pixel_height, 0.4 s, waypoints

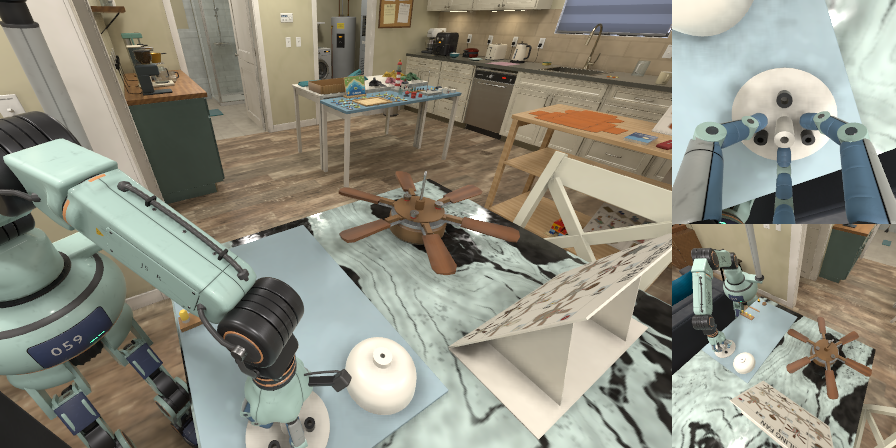R -82 536 218, 1 100 0, -47 0 -88, 43, tips 0 -30 146, 25 15 147, -26 15 146. Base. Camera 574, 0 57 82, 100 0 0

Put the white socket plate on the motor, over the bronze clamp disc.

R285419039500500500475t500513500i488493500m511493500
